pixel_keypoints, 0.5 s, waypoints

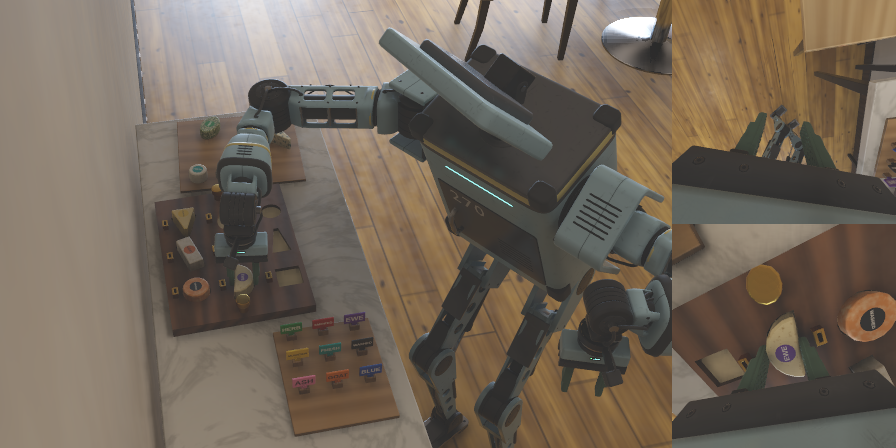R -204 121 1930, -2 73 68, -100 3 -6, 41. L 438 288 1548, -1 73 68, -99 -12 11, 48. Base. Camera 1441, 1 -73 -68

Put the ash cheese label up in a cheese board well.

R405517496423574497391576497 L757675500 B500500500
